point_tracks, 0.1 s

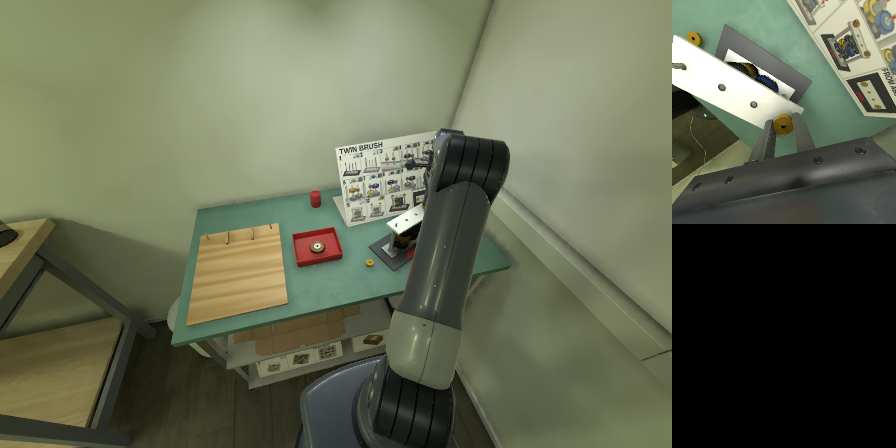R 302 -62 839, 0 70 72, 11 -71 69, 25. Base. Head -16 46. Camera 1543, 0 -69 -72
0: (436.1, 174.2, 0.753)
1: (426.7, 209.0, 0.824)
2: (424.8, 200.0, 0.855)
base: (0.000, 0.000, 0.000)
head: (-0.279, 0.802)

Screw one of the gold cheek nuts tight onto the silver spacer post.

0: (435.9, 174.0, 0.754)
1: (423.5, 207.1, 0.829)
2: (427.5, 201.3, 0.850)
head: (-0.282, 0.801)
